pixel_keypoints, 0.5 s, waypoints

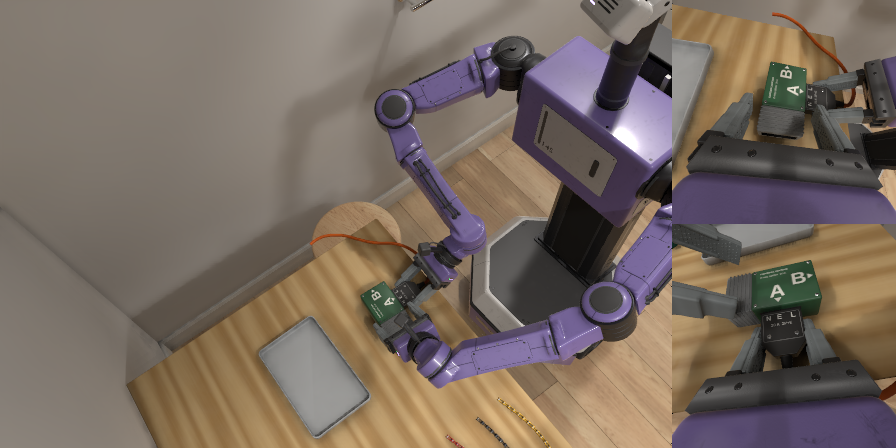R 176 168 1526, -62 69 37, -51 -72 47, 53. L 137 220 1450, -34 -30 89, 85 -51 16, 83. Camera 1447, -12 -48 -87

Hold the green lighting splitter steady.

R604552500579617502563586498 L577672521572619519535653519
